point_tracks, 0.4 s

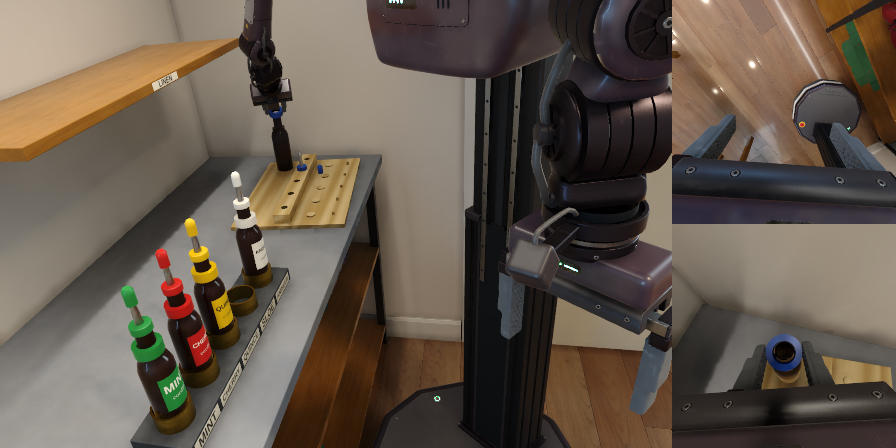R -180 -342 1515, -1 26 97, 99 -15 5, 40. L 205 115 444, 11 86 49, -61 -33 72, 110. Base. Camera 637, -11 -86 -49
0: (269.4, 86.9, 1.399)
1: (264.1, 109.2, 1.513)
2: (284.3, 106.3, 1.516)
10: (587.9, 237.6, 0.385)
11: (506.6, 319.9, 0.491)
12: (648.7, 397.9, 0.398)
base: (0.000, 0.000, 0.000)

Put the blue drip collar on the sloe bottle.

0: (268.9, 83.8, 1.411)
1: (270.8, 108.9, 1.523)
2: (277.8, 107.9, 1.524)
